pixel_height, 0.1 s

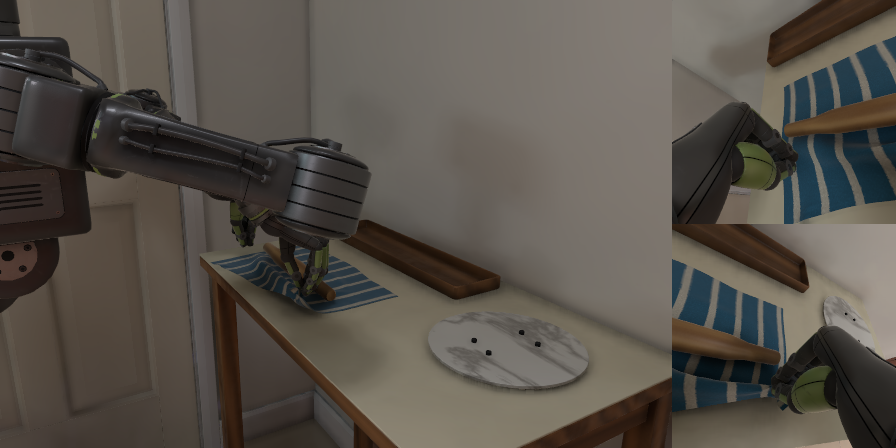R -54 351 868, 0 100 1, 99 -1 11, 0, tips 15 41 124, 20 49 125, 4 48 126, -13 47 122, -28 49 109. L -185 349 1103, 1 100 1, -62 2 -79, 0, tips 13 -40 124, 22 -49 125, 4 -50 125, -12 -51 122, -28 -53 109. Base. Camera 396, 0 28 96, 100 0 0

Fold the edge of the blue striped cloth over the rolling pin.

R304282046500500500501t502518493i500490496m501494497r500500500l500501500 L243241044500500500502t501505499i501490501m500493500r500493500l500494500 B500500500
